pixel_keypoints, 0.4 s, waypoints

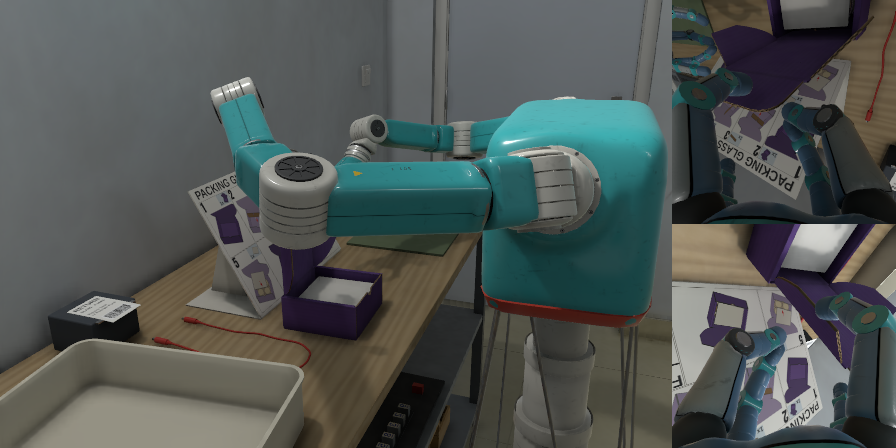R -4 -32 1350, -38 88 -30, -55 -47 -69, 72, tips 0 -7 123, 40 0 123, 0 79 121, -9 0 124. L -115 -60 1113, 19 61 77, 33 70 -63, 71, tips 0 7 123, 40 0 123, 0 -78 121, -8 0 124. Base. Camera 584, -3 -95 -32

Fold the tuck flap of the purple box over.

R517410500507491498487463502t500500500i501500500r503500499 L418344552445434544429399542t500499499i500500500m500500500r503500499 B500500500
